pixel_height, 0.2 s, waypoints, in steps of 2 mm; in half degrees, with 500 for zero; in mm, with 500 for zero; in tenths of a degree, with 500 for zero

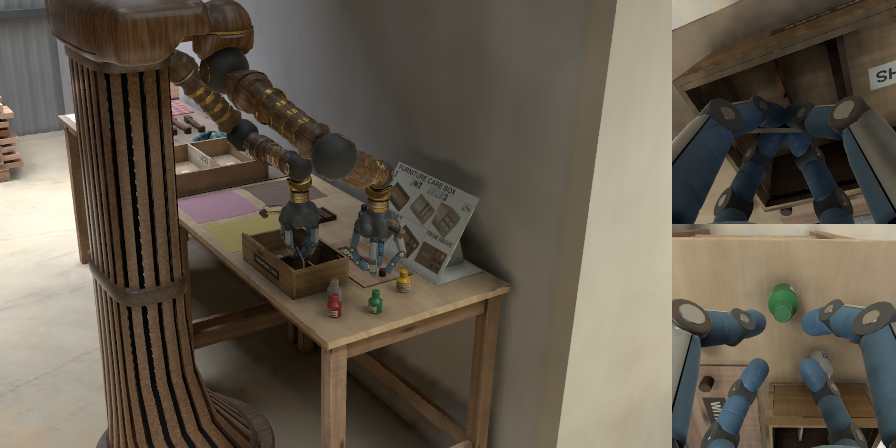R 127 1047 2181, 0 100 0, -98 0 21, 50, tips 0 -35 179, 35 0 179, 0 35 179, -35 0 179. L -101 1085 2345, 0 100 0, -84 0 53, 6, tips 0 13 177, 12 1 178, -1 -13 177, -13 -1 178. Base. Camera 2045, 0 39 92, 100 -1 0

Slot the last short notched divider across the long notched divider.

R375265499500501500501t500500500i500500500m500500500r500500500 L299254478500497500494t498489493i487491492m506514492r516509490 B500500500
